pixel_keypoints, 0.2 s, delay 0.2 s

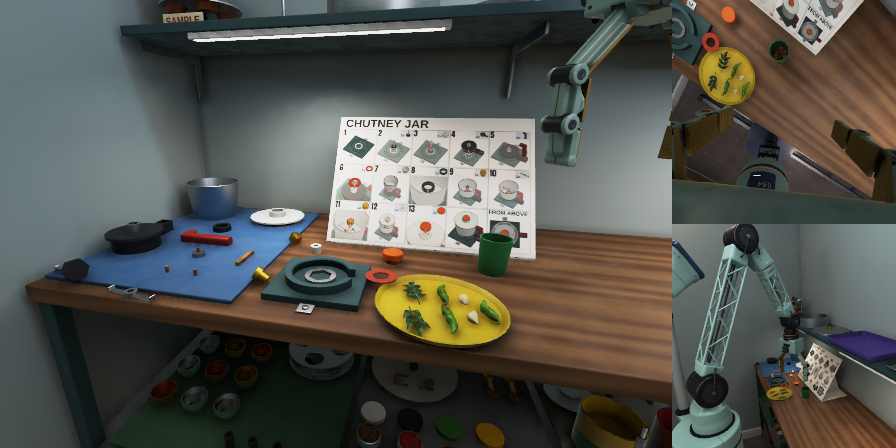R 353 -76 416, 0 95 30, 97 -8 25, 176. Camera 266, 1 -95 -30

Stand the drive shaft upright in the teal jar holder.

R721237398640422335745405468
